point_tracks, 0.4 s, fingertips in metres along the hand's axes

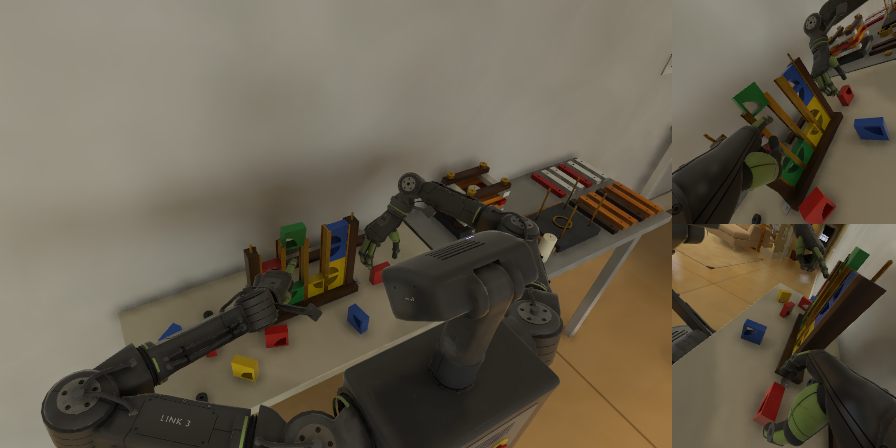R 129 99 1258, 4 86 51, -89 27 -38, 69, tips 14 4 124, 24 89 126, 6 89 125, -10 41 66, -22 39 60. L -120 179 1023, -1 56 83, -11 82 -56, 0, tips 27 -83 87, 27 -143 97, 5 -40 64, -10 -37 59, -21 -38 54. Base. Camera 1736, 5 -75 -66
0: (381.4, 221.7, 1.196)
1: (394.3, 253.7, 1.275)
2: (367.2, 263.4, 1.241)
3 thumb: (0.014, 0.004, 0.124)
4 index: (0.024, 0.089, 0.126)
5 middle: (0.006, 0.089, 0.125)
6 ring: (-0.010, 0.041, 0.066)
7 little: (-0.022, 0.039, 0.060)
10: (277.6, 277.5, 0.924)
11: (281.6, 305.8, 1.018)
12: (283.2, 297.7, 1.029)
13 thumb: (0.027, -0.083, 0.087)
14 index: (0.027, -0.143, 0.097)
15 middle: (0.005, -0.040, 0.064)
16 ring: (-0.010, -0.037, 0.059)
17 little: (-0.021, -0.038, 0.054)
base: (0.000, 0.000, 0.000)

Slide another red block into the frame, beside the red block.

0: (379.6, 229.3, 1.213)
1: (392.7, 260.9, 1.290)
2: (365.7, 270.2, 1.258)
3 thumb: (0.015, 0.003, 0.124)
7 little: (-0.021, 0.039, 0.059)
10: (277.5, 277.4, 0.924)
11: (281.6, 305.7, 1.018)
12: (283.1, 297.7, 1.029)
16 ring: (-0.010, -0.037, 0.058)
17 little: (-0.021, -0.038, 0.055)
